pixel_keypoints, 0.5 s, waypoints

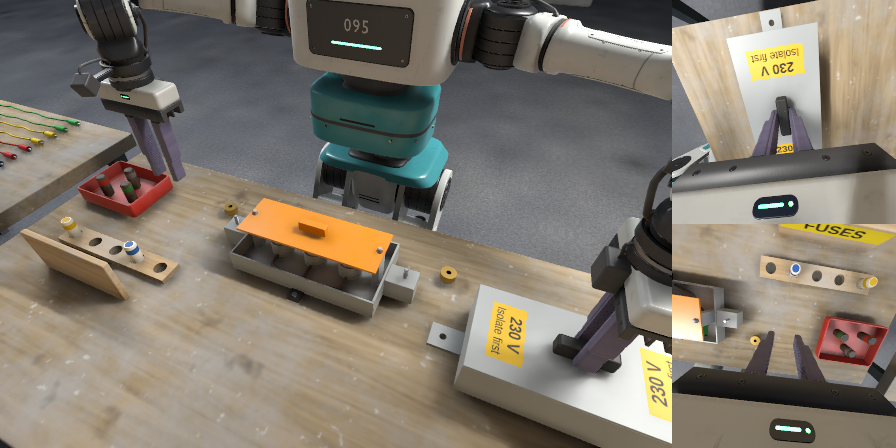R -313 -101 695, 2 73 68, -91 -26 31, 36. L 311 157 461, 2 73 68, -41 63 -66, 19. Base. Camera 521, -2 -73 -68

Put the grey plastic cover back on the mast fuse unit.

L846488318778623364777602342 B500500500
